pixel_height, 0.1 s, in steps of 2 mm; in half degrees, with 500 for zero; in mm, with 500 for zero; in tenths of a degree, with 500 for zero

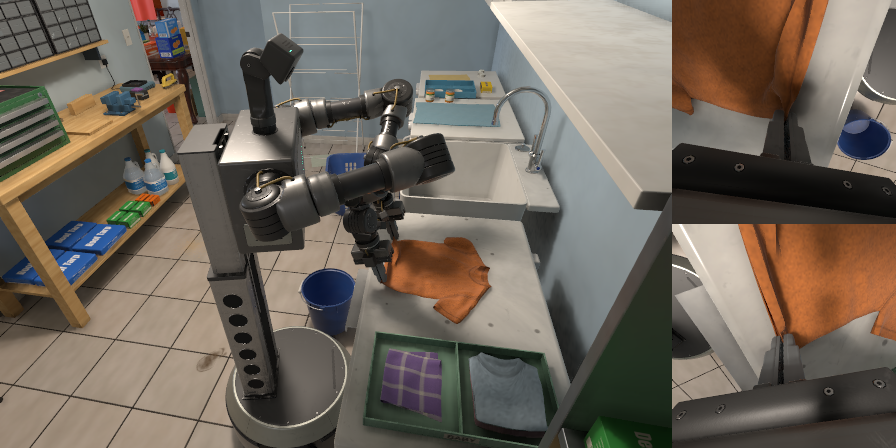R 101 827 867, 30 95 -9, 91 -31 -28, 3. L 163 826 1069, 29 95 -9, -91 31 28, 3. Base. Camera 1713, -3 58 81, 100 4 0

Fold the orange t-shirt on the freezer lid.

R382274448501498502497 L394232449501498502497 B500500500
